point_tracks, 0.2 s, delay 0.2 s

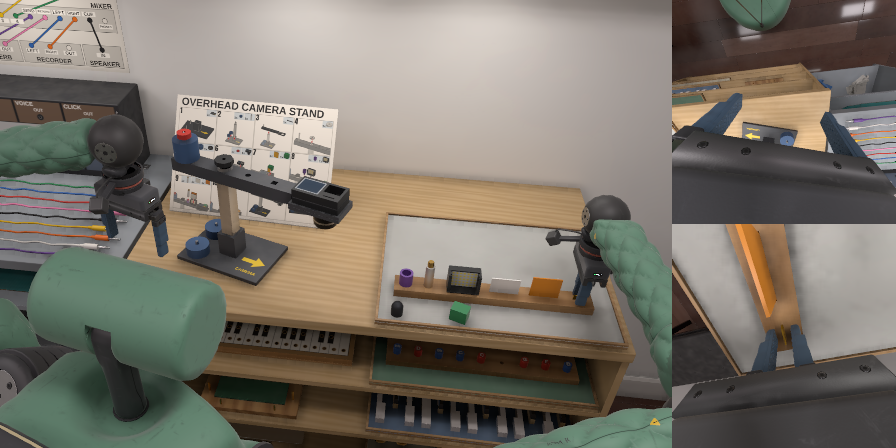R 528 155 1368, -2 81 59, 13 -58 80, 20. L -372 29 1181, -2 81 59, -89 -28 36, 110. Base. Camera 966, 2 -81 -59
0: (593.3, 251.0, 1.298)
1: (580.5, 300.7, 1.352)
2: (577.2, 288.2, 1.384)
10: (124.5, 184.5, 1.110)
11: (109.4, 228.7, 1.204)
12: (163.6, 248.9, 1.158)
base: (0.000, 0.000, 0.000)

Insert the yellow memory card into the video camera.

0: (593.1, 251.1, 1.297)
1: (579.9, 297.9, 1.359)
2: (578.0, 290.9, 1.376)
10: (124.4, 184.6, 1.110)
11: (109.3, 228.8, 1.204)
12: (163.5, 249.0, 1.158)
